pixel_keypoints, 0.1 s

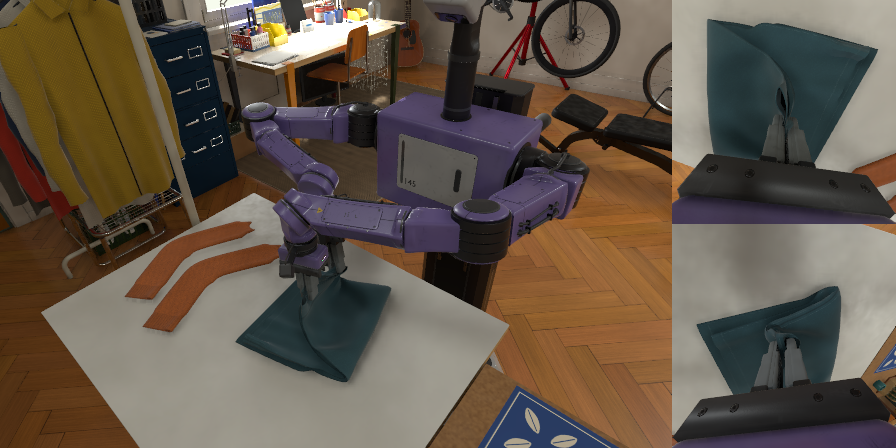R 2 101 1009, 20 93 32, 86 -1 -51, 11. L -59 149 924, 8 83 55, -90 -18 40, 8. Base. Camera 1567, -5 -80 -60

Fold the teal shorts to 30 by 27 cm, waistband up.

R481497520490564514498564517 L459540524462601519470604522
